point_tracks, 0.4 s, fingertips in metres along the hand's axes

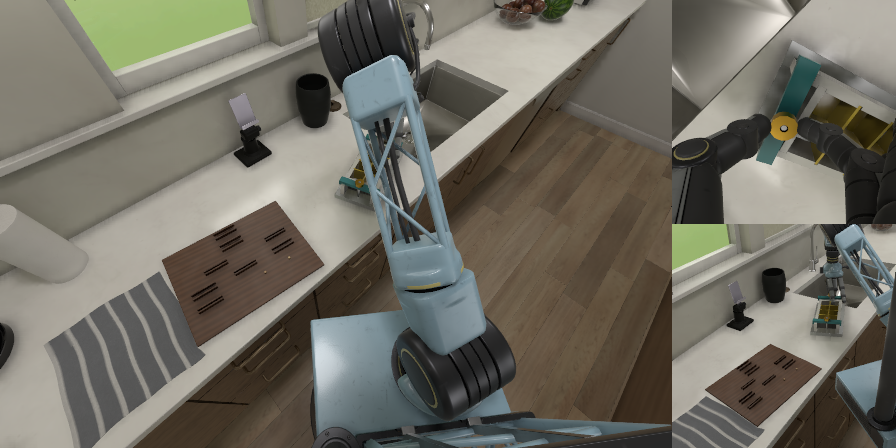R 180 -328 1011, -1 55 83, -3 83 -55, 25, tips 0 -25 176, 30 113 167, 0 23 178, -30 115 164. Camera 1675, 0 -56 -83
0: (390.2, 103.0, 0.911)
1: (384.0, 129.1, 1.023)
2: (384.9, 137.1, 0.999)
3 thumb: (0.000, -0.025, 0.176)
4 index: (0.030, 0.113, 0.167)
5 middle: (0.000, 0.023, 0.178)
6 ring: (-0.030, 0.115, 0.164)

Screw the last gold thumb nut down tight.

0: (390.1, 103.0, 0.912)
1: (384.6, 130.6, 1.020)
2: (384.1, 135.8, 1.003)
3 thumb: (0.000, -0.020, 0.174)
4 index: (0.030, 0.111, 0.168)
5 middle: (0.000, 0.015, 0.176)
6 ring: (-0.030, 0.103, 0.172)
